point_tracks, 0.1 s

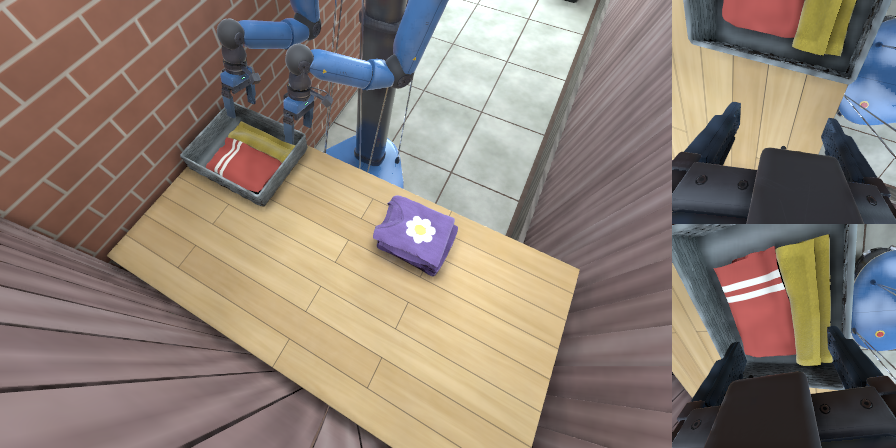R -318 -397 1053, -10 61 79, 48 -66 58, 94. L -119 -298 1001, -10 60 79, 48 -66 57, 94. Base. Camera 977, -3 -41 -91
0: (235.4, 69.9, 0.959)
1: (229.1, 113.0, 1.020)
2: (251.4, 98.1, 1.086)
10: (298.3, 95.3, 0.906)
11: (307.3, 121.4, 1.033)
12: (287.7, 139.0, 0.969)
base: (0.000, 0.000, 0.000)

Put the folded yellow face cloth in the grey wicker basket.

0: (242.8, 64.2, 0.945)
1: (234.2, 108.3, 0.998)
2: (256.7, 95.4, 1.070)
10: (312.0, 91.6, 0.889)
11: (318.4, 120.9, 1.014)
12: (299.1, 136.7, 0.943)
